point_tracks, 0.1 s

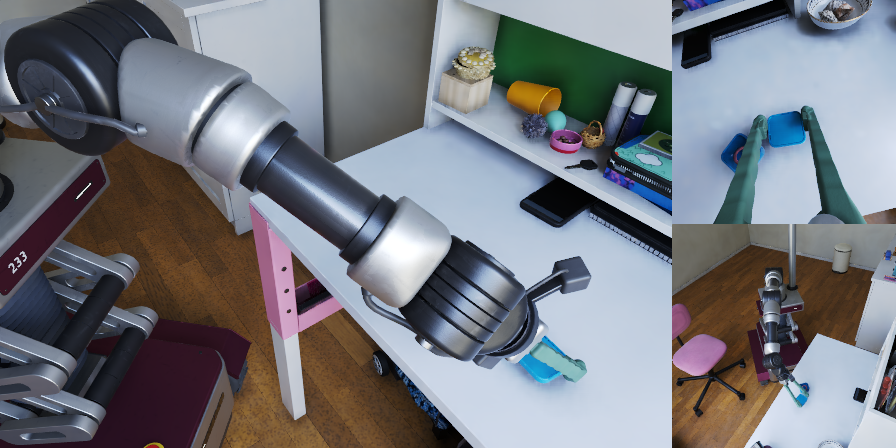R 249 144 578, 59 33 74, 50 57 -65, 53. Camera 521, -1 -76 -65
0: (515.3, 327.8, 0.490)
1: (524.5, 324.1, 0.602)
2: (573.2, 369.9, 0.554)

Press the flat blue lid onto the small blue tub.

0: (509.1, 309.4, 0.492)
1: (533.2, 318.2, 0.594)
2: (569.6, 361.5, 0.548)
